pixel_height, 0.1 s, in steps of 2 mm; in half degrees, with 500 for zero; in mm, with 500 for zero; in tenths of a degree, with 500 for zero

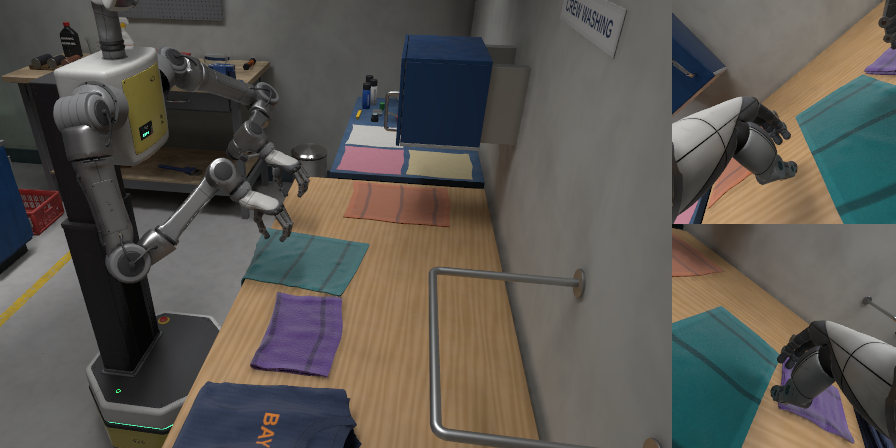R -167 791 1283, 16 99 -4, 97 -16 -19, 37, tips 14 24 134, 25 77 135, 6 77 135, -12 78 131. L -137 791 1543, 19 98 -5, -95 19 25, 37, tips 14 -24 134, 25 -77 135, 6 -78 135, -12 -78 131. Base. Camera 1749, 0 51 86, 100 -1 0

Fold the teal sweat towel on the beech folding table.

R277237472501502503501t500499500i500500500m500500500r500500500 L297198472501501503501t499501500i500500500m500500500r500500500 B500500500
